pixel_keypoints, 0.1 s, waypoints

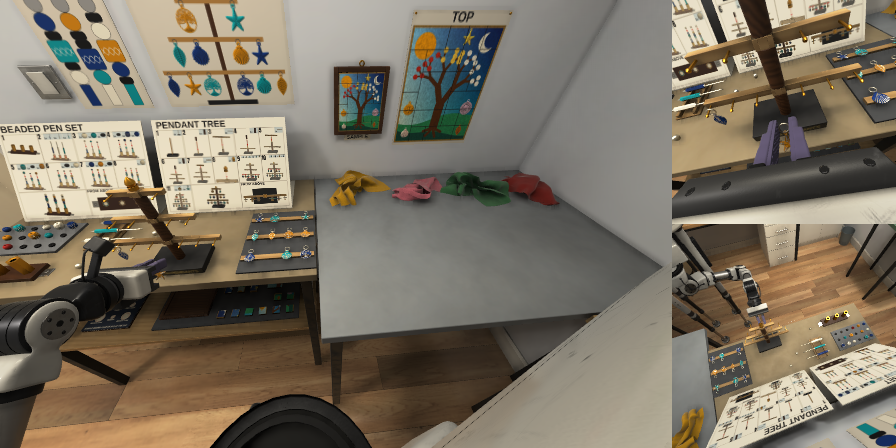R -411 93 510, -7 -18 98, 100 -5 6, 14. Base. Camera 483, 0 -75 -66

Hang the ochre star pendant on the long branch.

R252610510298559498306557497 B500500500
